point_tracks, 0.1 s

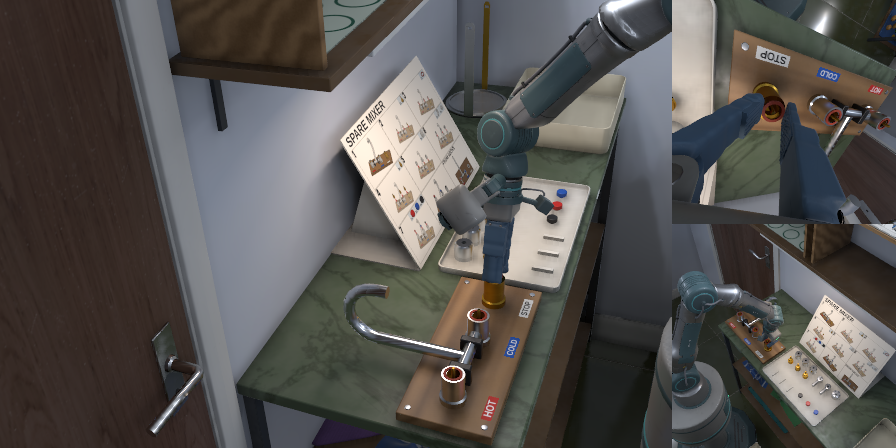R 271 87 1357, -4 95 30, -41 25 -88, 26. Base. Camera 924, -8 -83 -55
0: (499.1, 206.6, 1.321)
1: (495.1, 269.3, 1.377)
2: (488.8, 277.6, 1.337)
base: (0.000, 0.000, 0.000)

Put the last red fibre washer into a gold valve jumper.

0: (499.3, 206.7, 1.322)
1: (493.4, 271.7, 1.366)
2: (490.6, 275.4, 1.349)
